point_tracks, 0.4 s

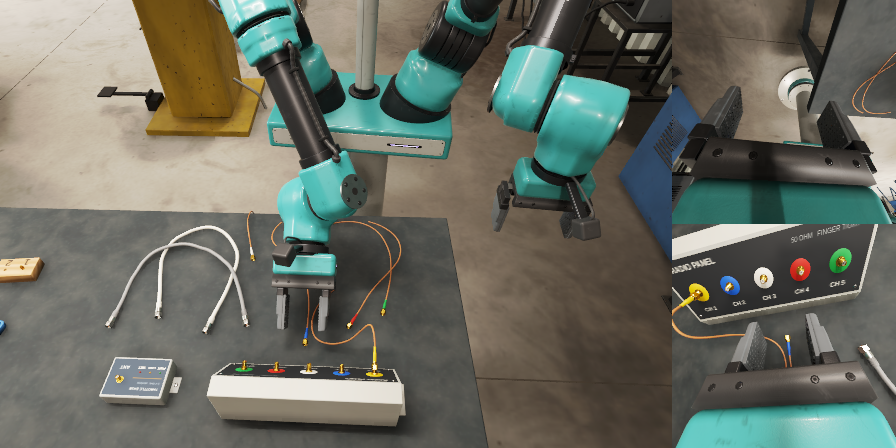R -51 150 647, -4 99 -16, -100 -3 5, 50. L 305 -5 654, 1 67 74, -99 -10 10, 94. Camera 633, -1 -67 -74
0: (306.0, 243.1, 0.667)
1: (324.6, 321.7, 0.645)
2: (279.3, 319.6, 0.649)
10: (561.0, 159.4, 0.565)
11: (493.4, 216.5, 0.660)
12: (569.6, 223.6, 0.648)

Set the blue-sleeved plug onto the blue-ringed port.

0: (304.8, 244.1, 0.667)
1: (323.4, 322.7, 0.646)
2: (278.2, 320.6, 0.650)
